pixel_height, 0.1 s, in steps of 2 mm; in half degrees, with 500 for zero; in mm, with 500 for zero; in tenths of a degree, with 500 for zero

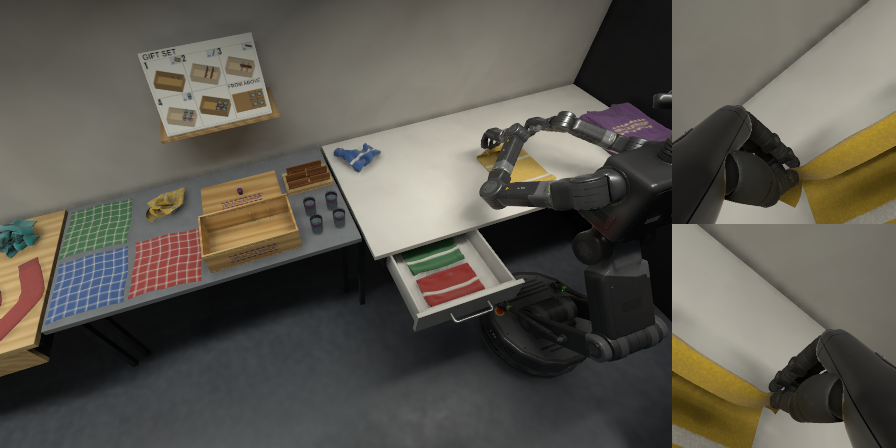R 854 1109 1442, -6 98 20, -29 -21 93, 0, tips 14 41 125, 22 54 127, 4 52 126, -13 47 122, -27 49 109. L 668 1109 1382, -7 98 20, 30 21 -93, 0, tips 15 -39 124, 23 -53 126, 3 -50 126, -12 -47 122, -28 -48 110. Base. Camera 2004, -4 76 64, 100 6 0

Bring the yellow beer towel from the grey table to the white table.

R527139443495500499500t505539480i497476489m501489494r500501500l500501500 L490149442497500499500t504467482i496523489m502509494 B500500500
